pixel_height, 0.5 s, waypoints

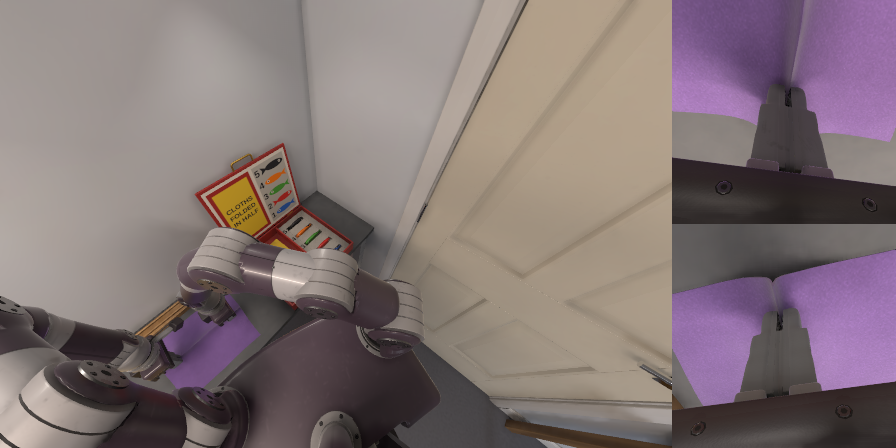R -342 761 196, -1 100 0, 71 1 -71, 2. L -465 761 68, 0 100 -1, 71 -1 -70, 2. Base. Camera 796, 0 80 60, 100 0 0

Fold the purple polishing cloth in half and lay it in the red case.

R217305137500501500501 L151357135500501499501 B500500500
